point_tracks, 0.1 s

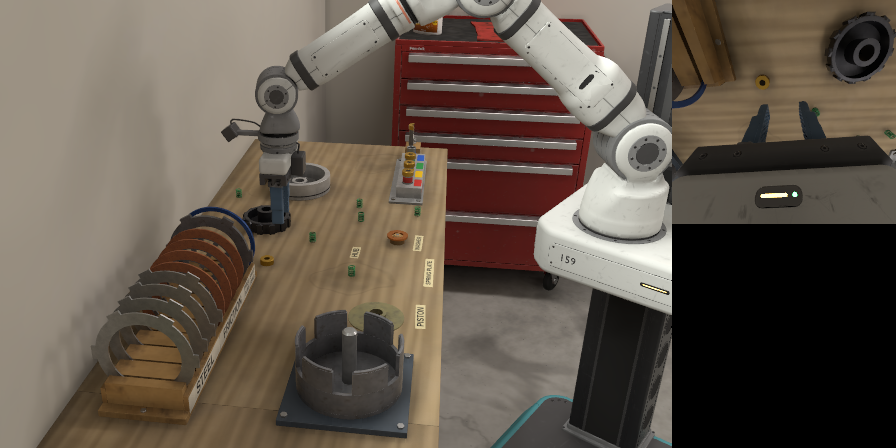R -100 -23 1359, -1 90 44, 14 -44 89, 39. Base. Camera 666, 0 -90 -44
0: (277.8, 147.6, 1.306)
1: (276.3, 217.2, 1.333)
2: (282.9, 203.4, 1.385)
base: (0.000, 0.000, 0.000)

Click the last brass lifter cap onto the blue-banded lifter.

0: (264.1, 169.6, 1.292)
1: (262.6, 239.5, 1.319)
2: (269.8, 224.8, 1.371)
